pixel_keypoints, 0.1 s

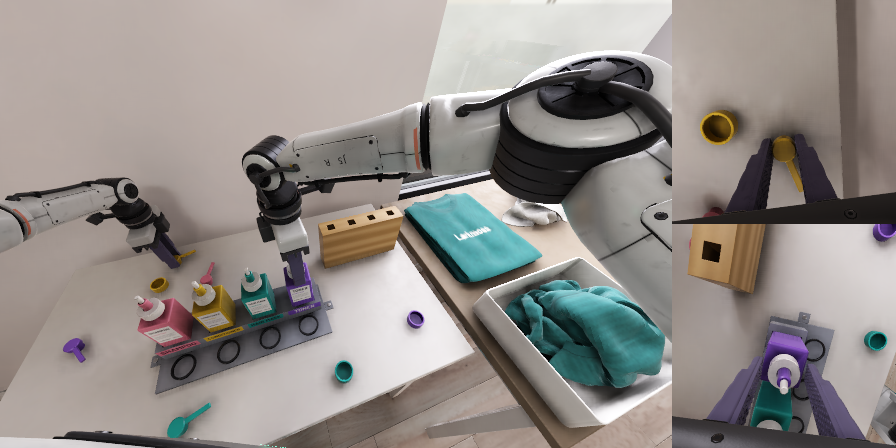R -90 98 497, 0 71 70, 39 65 -65, 54. L -499 110 692, 0 71 71, -37 -66 66, 28. Base. Camera 586, 0 -71 -71

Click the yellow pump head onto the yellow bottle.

R448499470454539476462578474 L312504476337539475335553483 B500500500
